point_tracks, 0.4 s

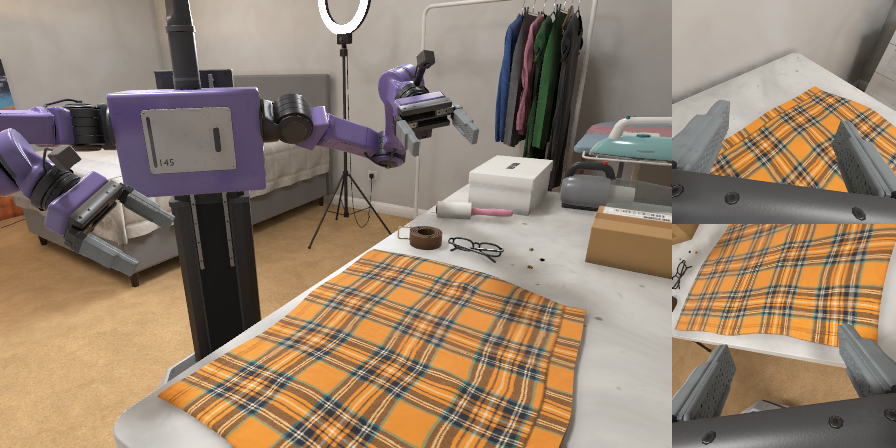R -279 25 631, 82 53 22, -18 60 -78, 94. L 182 -142 721, 24 66 -72, -97 22 -12, 94. Camera 444, -2 -94 -34
0: (68.7, 196.4, 0.605)
1: (165.2, 217.3, 0.675)
2: (124.6, 266.4, 0.587)
10: (416.1, 106.0, 0.807)
11: (410.5, 145.4, 0.714)
12: (473.8, 132.3, 0.727)

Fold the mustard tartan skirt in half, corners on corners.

0: (179.8, 186.3, 0.698)
1: (251.7, 221.2, 0.752)
2: (212.1, 255.7, 0.661)
10: (435.5, 165.6, 0.723)
11: (455.7, 223.4, 0.634)
12: (507.0, 206.3, 0.686)
